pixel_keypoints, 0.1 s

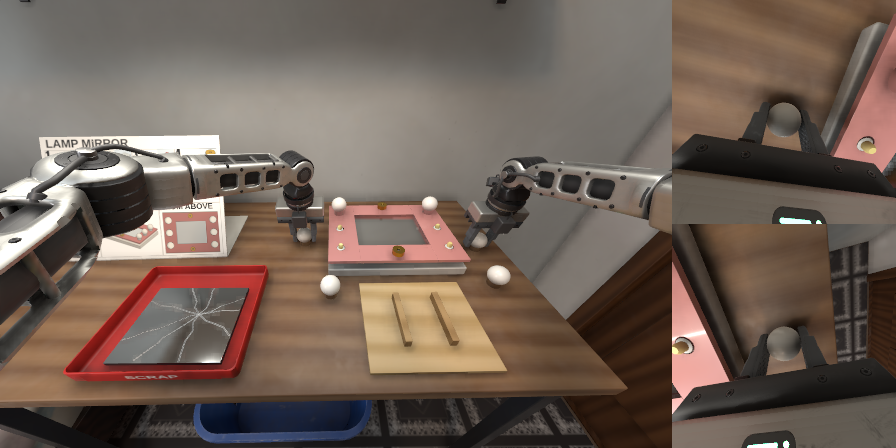R 373 46 594, 0 71 71, 100 -1 2, 39. L -85 34 611, 0 71 70, 100 -1 2, 39. Base. Head 6 36. Camera 1176, 0 -81 -58

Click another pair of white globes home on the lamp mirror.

R665463480632517483651516483 L462457482477510485458510485 B500500500
